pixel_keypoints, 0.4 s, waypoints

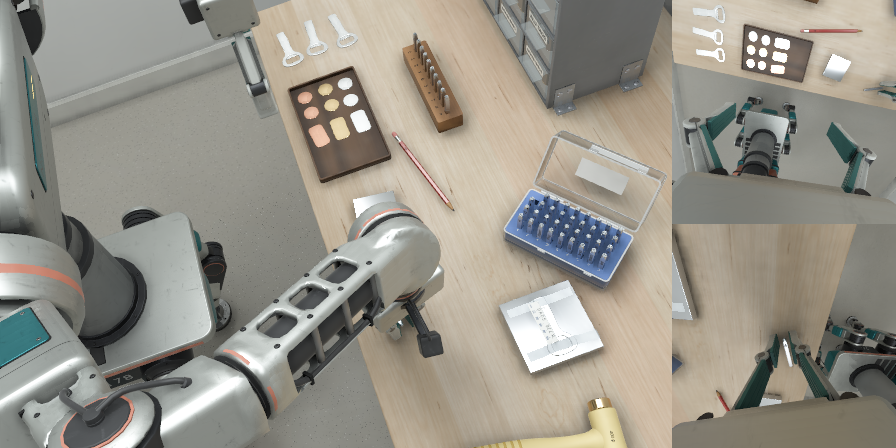R 90 134 1010, 11 41 90, -81 57 -16, 19. L -109 -206 991, 17 47 86, 29 81 -50, 144. Camera 970, -16 -47 -86

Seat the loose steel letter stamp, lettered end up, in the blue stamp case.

R561602502573635501556654502 L393175501
